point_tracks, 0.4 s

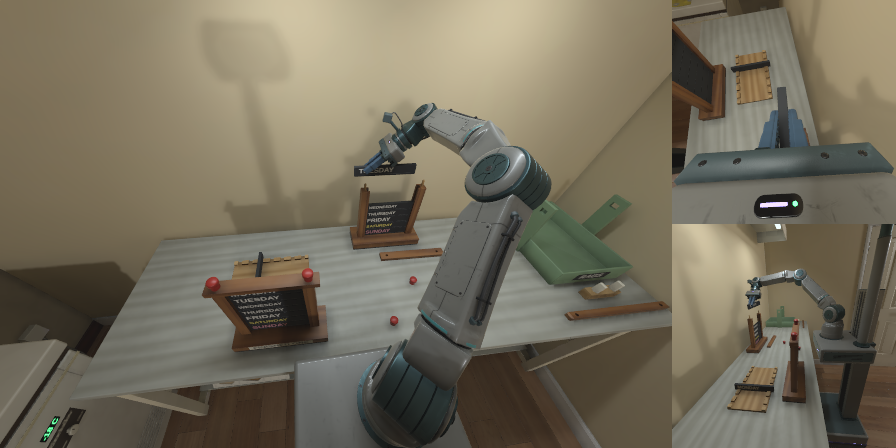R 106 -188 757, -72 51 48, -2 -70 71, 11. Base. Camera 799, 0 -71 -71
0: (396.5, 143.2, 0.699)
1: (367.0, 169.7, 0.746)
2: (365.9, 164.9, 0.768)
base: (0.000, 0.000, 0.000)

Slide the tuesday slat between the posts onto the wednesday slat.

0: (407.6, 147.1, 0.748)
1: (380.3, 172.7, 0.795)
2: (378.9, 169.7, 0.810)
